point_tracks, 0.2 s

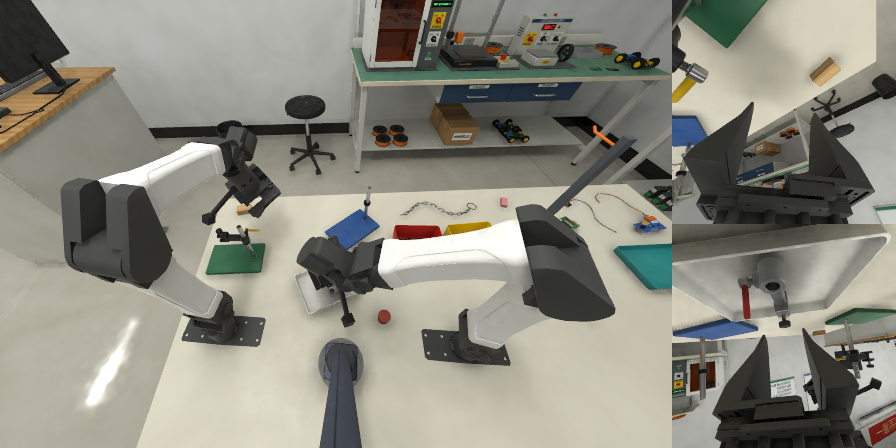R -30 127 629, -36 -7 93, -86 42 -30, 46. L -258 -51 709, 5 26 96, -68 -70 23, 75. Camera 639, 0 -62 -78
0: (341.1, 284.3, 0.517)
1: (334.5, 264.6, 0.639)
2: (312.8, 276.5, 0.619)
10: (229.9, 190.0, 0.593)
11: (239.9, 195.3, 0.720)
12: (258.7, 216.9, 0.698)

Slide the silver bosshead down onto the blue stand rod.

0: (337.6, 283.4, 0.540)
1: (330.8, 264.4, 0.661)
2: (310.5, 275.5, 0.641)
10: (229.9, 188.2, 0.588)
11: (240.6, 193.9, 0.714)
12: (260.4, 214.7, 0.692)
